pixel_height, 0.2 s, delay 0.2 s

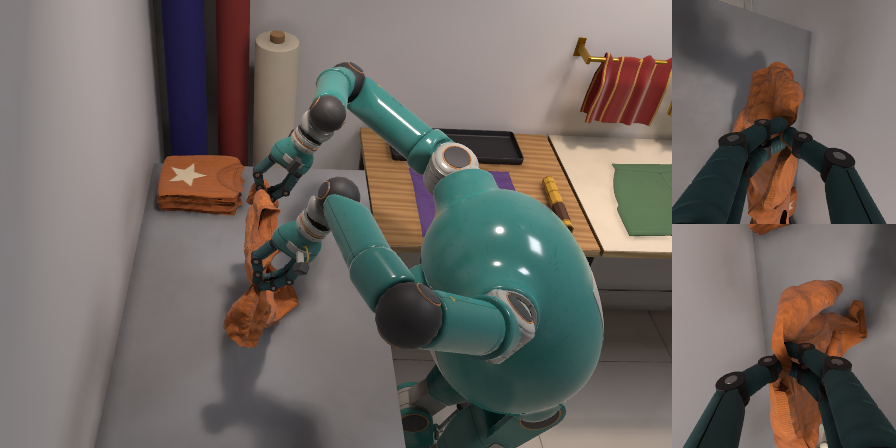R -70 996 1255, -53 85 -4, 85 53 5, 0, tips 0 -3 145, 12 5 146, -12 4 147. L -50 993 994, -53 84 -3, -84 -54 -4, 0, tips 0 6 146, 12 -5 147, -12 -4 147. Base. Camera 1290, 6 65 76, 100 -9 0

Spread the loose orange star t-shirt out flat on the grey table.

R266170353500500509500t500531478i500476486m500473484 L266257355499499509501t500468478i500527483m500527483
